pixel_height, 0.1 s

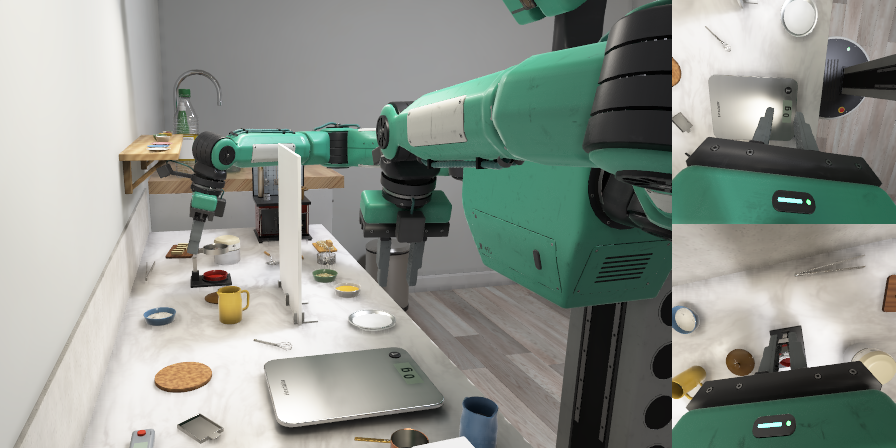R -300 324 1145, -25 97 -6, -24 0 97, 14. L 87 248 738, -4 97 25, 99 1 11, 30. Base. Camera 405, 0 23 97, 100 -1 0

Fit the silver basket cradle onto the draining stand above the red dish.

R192246080500500500495 B500500500
